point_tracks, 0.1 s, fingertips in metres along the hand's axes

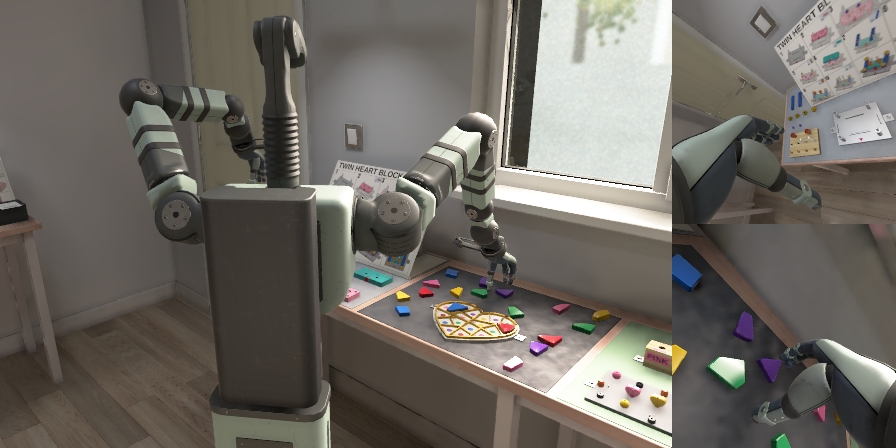R 446 164 1462, 2 95 30, 79 -20 58, 69, tips 13 -2 105, 20 80 106, 5 80 105, -8 33 55. L -226 -118 1531, 2 95 31, -16 31 -94, 81, tips 13 10 103, 18 -89 104, 3 -89 105, -11 -90 102. Base. Camera 661, -2 -95 -31
0: (501.0, 241.4, 1.427)
1: (488.0, 287.2, 1.436)
2: (507.7, 278.5, 1.488)
3 thumb: (0.013, -0.002, 0.105)
4 index: (0.020, 0.080, 0.106)
5 middle: (0.005, 0.080, 0.105)
6 ring: (-0.008, 0.033, 0.055)
10: (253.5, 139.9, 1.494)
11: (250.9, 185.9, 1.484)
12: (261.3, 177.8, 1.578)
13 thumb: (0.013, 0.010, 0.103)
14 index: (0.018, -0.089, 0.104)
15 middle: (0.003, -0.089, 0.105)
16 ring: (-0.011, -0.090, 0.102)
base: (0.000, 0.000, 0.000)

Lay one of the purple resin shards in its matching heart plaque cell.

0: (508.9, 243.2, 1.444)
1: (495.7, 288.3, 1.456)
2: (515.3, 279.7, 1.506)
3 thumb: (0.013, -0.001, 0.105)
10: (253.4, 139.9, 1.494)
11: (250.8, 186.0, 1.484)
12: (261.2, 177.8, 1.578)
